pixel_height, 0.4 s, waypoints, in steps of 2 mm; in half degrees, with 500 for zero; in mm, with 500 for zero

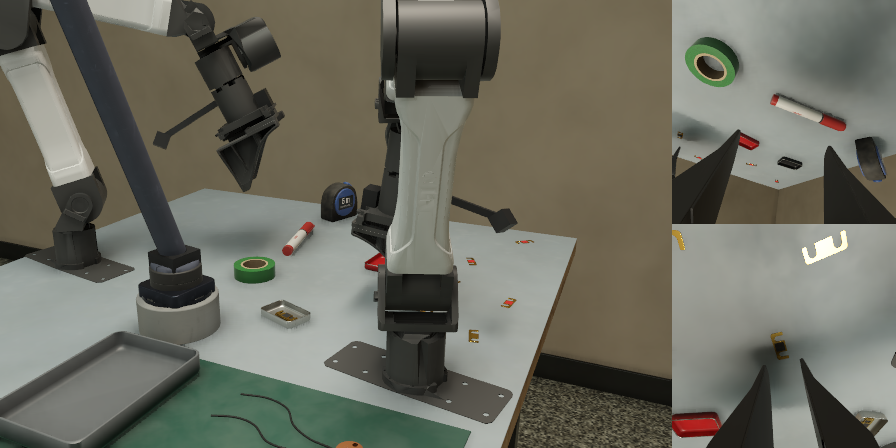R 112 334 781, -12 99 4, -36 -1 -93, 29. L -142 248 1004, 44 90 -2, 0 2 100, 75. Camera 1173, 0 31 95, 100 0 0

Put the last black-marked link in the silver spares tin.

R417300406500496502500 L246178462500500500500
